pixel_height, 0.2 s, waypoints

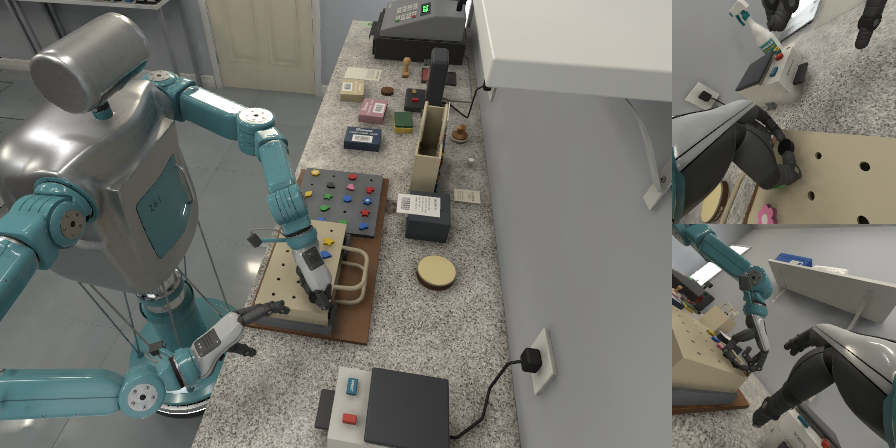R -132 705 408, 65 63 41, 52 -77 37, 96, tips 15 -12 123, 21 106 124, 4 106 125. L -45 774 523, 0 100 0, -60 0 80, 11, tips 18 -28 106, 18 -63 108, 7 -44 66. Base. Camera 859, 0 72 70, 100 0 0

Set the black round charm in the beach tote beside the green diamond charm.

R264329154 L315299082500500500497t500499499i501504498m500499499 B500500500
